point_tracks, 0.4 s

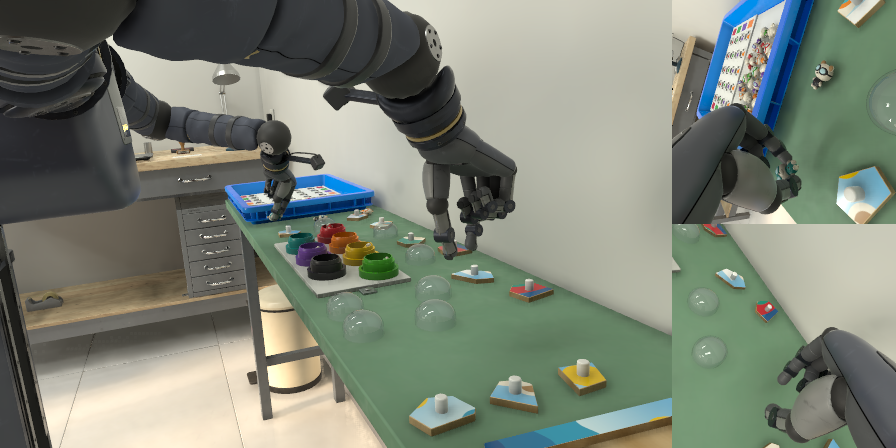R 136 20 602, 8 97 22, 74 -20 65, 12, tips 15 28 124, 15 66 125, 7 44 74, -10 41 66, -21 39 60. L -139 -24 1322, -25 92 30, -26 24 -94, 5, tips 15 -33 124, 16 -61 125, 6 -44 69, -10 -41 61, -22 -40 55. Base. Camera 301, -8 -97 -22
0: (456.7, 130.3, 0.576)
1: (451.0, 244.4, 0.591)
2: (468.4, 237.8, 0.612)
3: (0.015, 0.028, 0.124)
4: (0.015, 0.066, 0.125)
5: (0.007, 0.044, 0.074)
6: (-0.010, 0.041, 0.066)
7: (-0.021, 0.039, 0.060)
10: (288.4, 165.4, 1.285)
11: (275.1, 214.0, 1.310)
12: (278.8, 211.8, 1.333)
13: (0.015, -0.033, 0.124)
14: (0.016, -0.061, 0.125)
15: (0.006, -0.044, 0.069)
16: (-0.010, -0.041, 0.061)
17: (-0.022, -0.040, 0.055)
base: (0.000, 0.000, 0.000)

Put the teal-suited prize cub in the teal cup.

0: (456.8, 130.0, 0.576)
1: (450.9, 244.2, 0.591)
2: (468.6, 237.6, 0.612)
3: (0.015, 0.028, 0.125)
6: (-0.010, 0.041, 0.067)
10: (282.8, 157.0, 1.237)
11: (277.4, 208.9, 1.266)
12: (282.5, 207.1, 1.283)
13: (0.015, -0.038, 0.123)
14: (0.016, -0.056, 0.124)
15: (0.006, -0.044, 0.068)
17: (-0.021, -0.040, 0.055)
